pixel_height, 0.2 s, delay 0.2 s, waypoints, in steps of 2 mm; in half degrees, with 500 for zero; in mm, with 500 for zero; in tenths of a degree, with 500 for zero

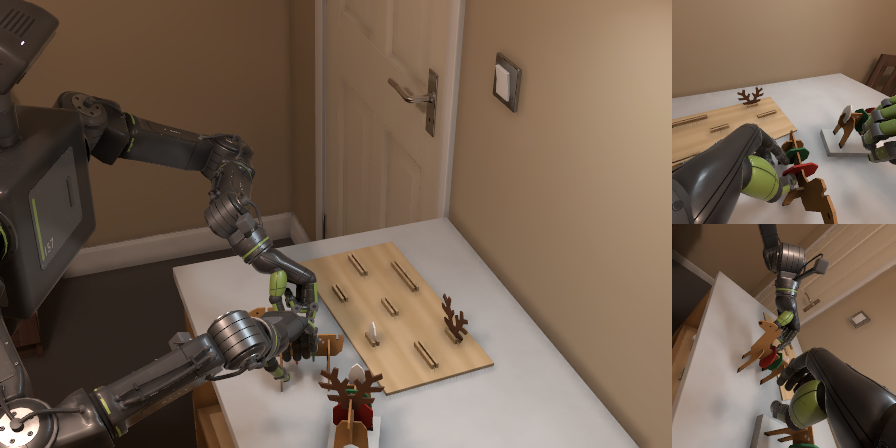R -69 1010 1188, 28 94 19, 18 -25 95, 22, tips 15 28 124, 21 65 125, 4 65 125, -12 66 122, -28 68 109. L -59 1047 1331, 7 78 -62, -98 -6 -18, 5, tips 15 -33 125, 15 -62 126, 6 -43 73, -10 -41 63, -22 -40 57. Base. Camera 1947, 0 53 84, 100 -1 0

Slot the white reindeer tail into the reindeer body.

R286363468500499500499t500501500i500501500m500500500r500500500l500500500 L295316460500500500499t500499500i500501500m500500501r500501502l501501502 B500500500
